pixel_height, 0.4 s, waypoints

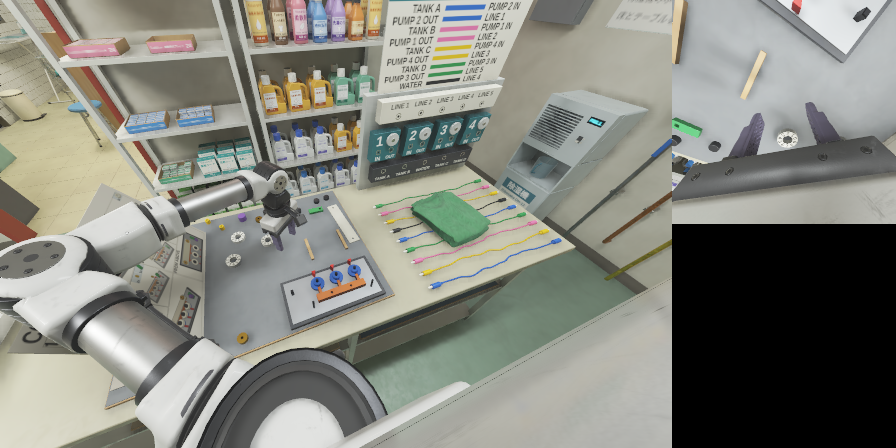R -154 535 437, 0 100 -1, -42 -1 -91, 59. Base. Camera 630, 0 73 68, 100 0 0

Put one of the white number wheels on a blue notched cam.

R268230083501465501500 B500500500
